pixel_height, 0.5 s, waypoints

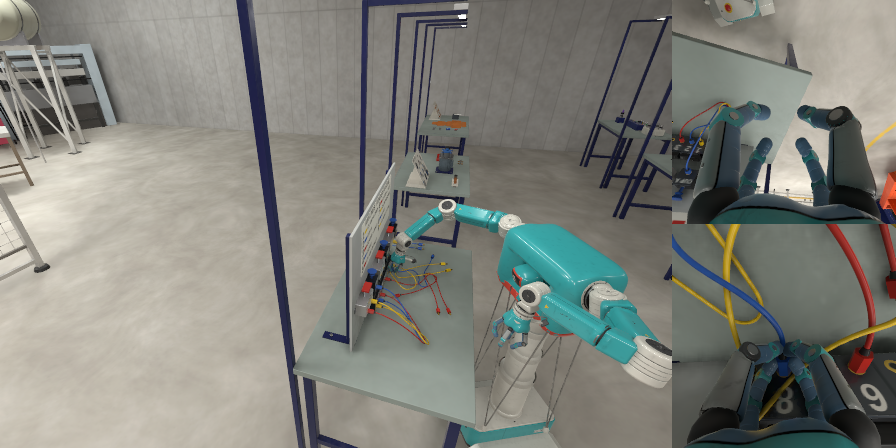R 312 1157 1538, -17 98 7, -92 -13 -38, 11, tips 0 -9 123, 7 0 123, 0 15 122, -18 0 123. L 561 909 801, -21 98 2, 65 16 -75, 44, tips 0 28 123, 29 0 123, 0 -29 123, -29 0 123. Base. Camera 1230, -1 48 88, 100 2 0

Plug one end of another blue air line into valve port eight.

R394269071500500502489t500531474i462500460m500463466r540500465 L502339319500500499501t500500500i500500500m500500500r500500500 B500500500
